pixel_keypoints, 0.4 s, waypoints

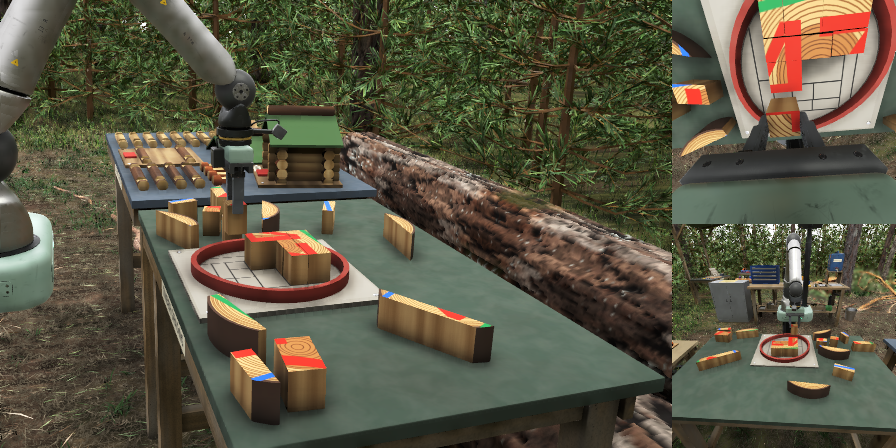R -200 -39 1398, -4 96 27, 35 27 -90, 42. Base. Camera 497, 4 -96 -28

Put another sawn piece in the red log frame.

R400394503396478501402488507
